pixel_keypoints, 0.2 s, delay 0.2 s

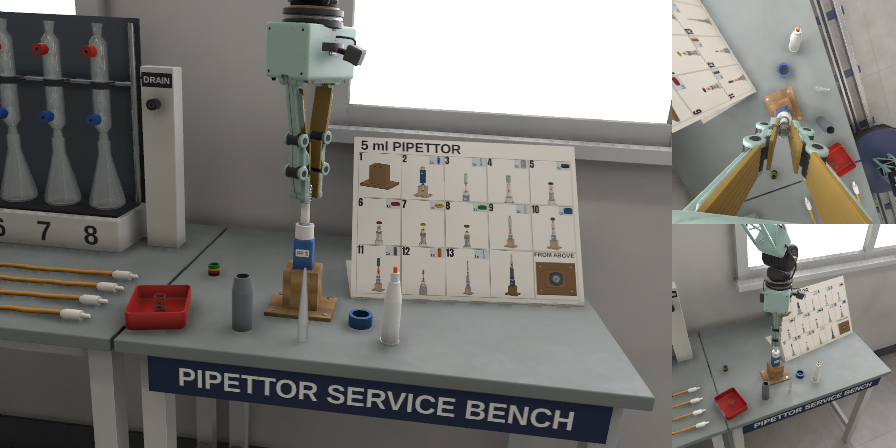R -47 -64 951, -5 96 29, -60 20 -78, 18. Base. Camera 430, 5 -96 -29

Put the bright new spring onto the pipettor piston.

R472358510475466508462472512 B500500500
